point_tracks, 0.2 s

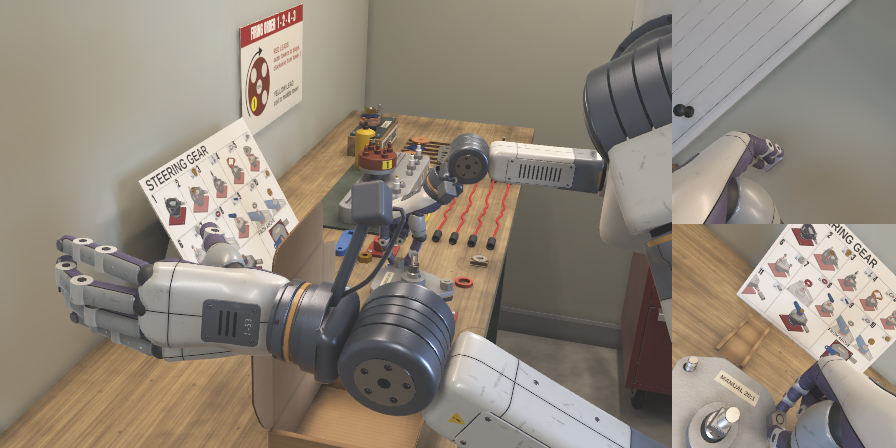R 114 61 1432, -2 92 39, -96 -13 25, 4, tips 15 32 124, 16 60 125, 7 43 71, -10 40 63, -21 40 57. L -152 15 632, -58 -36 73, 81 -13 57, 96, tips 15 12 123, 21 -106 124, 4 -106 125, -13 -107 122, -28 -104 102. Base. Camera 725, 2 -92 -39
0: (402.4, 194.4, 1.385)
1: (405.2, 257.7, 1.429)
2: (392.0, 255.8, 1.435)
3: (0.015, 0.032, 0.124)
4: (0.016, 0.060, 0.125)
5: (0.007, 0.043, 0.071)
6: (-0.010, 0.040, 0.063)
7: (-0.021, 0.040, 0.057)
10: (214.0, 308.9, 0.545)
11: (209.2, 232.7, 0.666)
12: (70.4, 253.4, 0.599)
13: (0.015, 0.012, 0.123)
14: (0.021, -0.106, 0.124)
15: (0.004, -0.106, 0.125)
16: (-0.013, -0.107, 0.122)
17: (-0.028, -0.104, 0.102)
base: (0.000, 0.000, 0.000)

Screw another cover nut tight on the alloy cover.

0: (402.8, 194.6, 1.385)
1: (404.0, 258.3, 1.427)
2: (393.9, 255.7, 1.436)
3: (0.019, 0.061, 0.111)
4: (0.022, 0.031, 0.111)
5: (0.007, 0.043, 0.069)
6: (-0.010, 0.040, 0.061)
7: (-0.021, 0.040, 0.055)
10: (214.7, 309.2, 0.544)
11: (209.7, 232.8, 0.665)
12: (70.9, 253.6, 0.598)
